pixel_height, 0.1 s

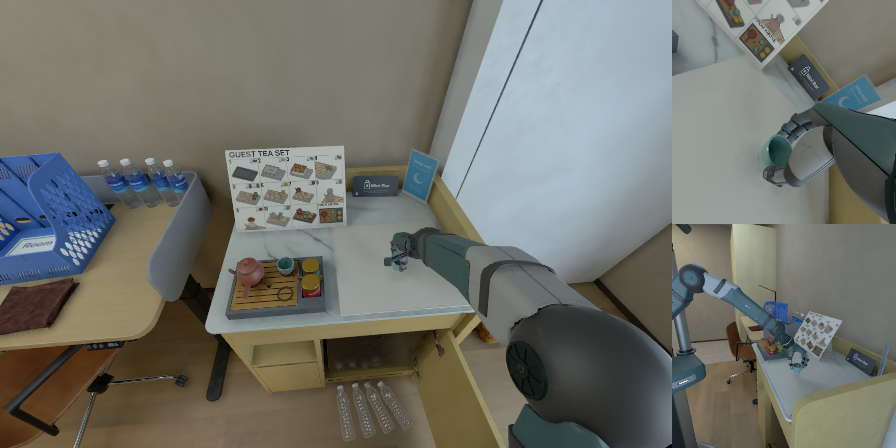R 196 622 473, 7 100 1, -6 -1 100, 44, tips 15 16 124, 24 76 125, 7 75 125. Base. Head 60 45. Camera 695, 0 70 71, 100 0 0

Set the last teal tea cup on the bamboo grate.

R382260085499490500485t501514498i499493499m500493498 B500500500 E499500
